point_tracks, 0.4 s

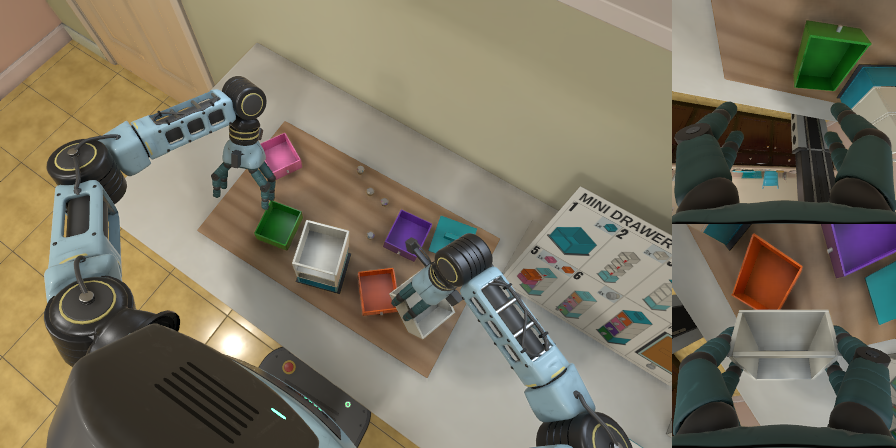R 175 145 879, -12 40 91, 79 -52 33, 90, tips 19 -52 132, 19 53 132, -19 53 132, -19 -53 132. L -205 -68 951, -13 79 60, 97 24 -10, 98, tips 19 57 131, 19 -57 131, -19 -56 131, -19 56 131. Base. Camera 1855, 0 -36 -93
0: (440.1, 276.7, 0.770)
1: (400.3, 308.6, 0.861)
2: (438.6, 278.2, 0.898)
3: (0.019, -0.052, 0.132)
4: (0.019, 0.053, 0.132)
5: (-0.019, 0.053, 0.132)
6: (-0.019, -0.053, 0.132)
10: (243.1, 144.2, 0.879)
11: (268.2, 198.7, 0.944)
12: (218.5, 186.6, 0.957)
13: (0.019, 0.057, 0.131)
14: (0.019, -0.057, 0.131)
15: (-0.019, -0.056, 0.131)
16: (-0.019, 0.056, 0.131)
base: (0.000, 0.000, 0.000)

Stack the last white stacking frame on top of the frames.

0: (425.5, 274.6, 0.750)
1: (396.5, 305.2, 0.850)
2: (420.4, 267.1, 0.878)
3: (0.019, -0.018, 0.130)
4: (0.019, -0.001, 0.124)
5: (-0.019, -0.002, 0.123)
6: (-0.019, 0.001, 0.123)
10: (243.1, 144.1, 0.879)
11: (268.0, 198.6, 0.945)
12: (218.6, 186.6, 0.957)
16: (-0.019, 0.057, 0.131)
